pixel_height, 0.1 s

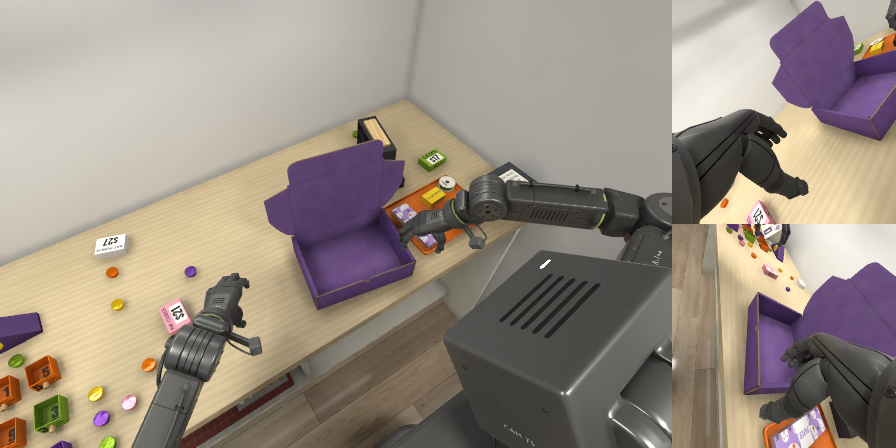R 184 733 503, 0 100 0, -98 0 21, 62, tips 13 2 104, 18 76 106, 3 76 105, -11 77 102, -23 78 91. L -197 699 347, 6 95 31, 4 30 -95, 62, tips 12 -2 105, 18 -77 105, 3 -76 105, -10 -77 103, -23 -78 91. Base. Camera 865, -1 79 62, 100 2 0

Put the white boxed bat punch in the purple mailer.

R421246132500500500501t500500500i500500500m500500500r500500500l500499500 L229344138474517509501t500501500i500500499m500500500r500500500l500500500
